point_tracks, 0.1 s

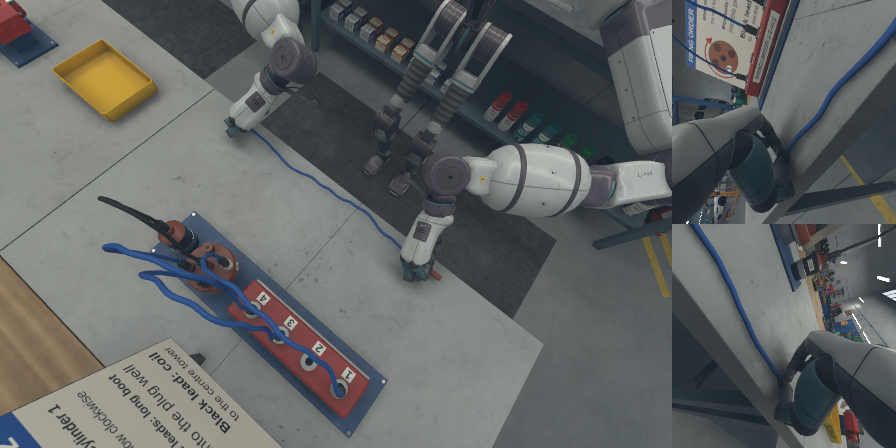R -269 -286 838, -53 -9 84, -61 73 -31, 2, tips 24 41 133, 27 72 135, 9 54 83. L 224 113 739, 39 63 67, 62 -72 32, 4, tips 24 -40 133, 27 -75 135, 9 -54 83. Base. Camera 719, 8 -33 -94
0: (251.2, 110.9, 0.736)
1: (241.4, 118.4, 0.841)
2: (235.9, 123.2, 0.834)
3: (0.024, 0.041, 0.133)
4: (0.027, 0.072, 0.135)
5: (0.009, 0.054, 0.083)
10: (415.3, 239.8, 0.659)
11: (428.4, 265.0, 0.743)
12: (423.2, 272.6, 0.735)
13: (0.024, -0.040, 0.133)
14: (0.027, -0.075, 0.135)
15: (0.009, -0.054, 0.083)
base: (0.000, 0.000, 0.000)

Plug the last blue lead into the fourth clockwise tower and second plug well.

0: (251.2, 111.4, 0.738)
1: (241.3, 118.8, 0.843)
2: (236.2, 123.3, 0.837)
3: (0.025, 0.053, 0.128)
4: (0.029, 0.061, 0.130)
5: (0.009, 0.054, 0.080)
10: (415.7, 239.9, 0.659)
11: (427.6, 265.3, 0.744)
12: (423.3, 271.5, 0.737)
13: (0.025, -0.050, 0.128)
14: (0.029, -0.063, 0.130)
15: (0.009, -0.054, 0.080)
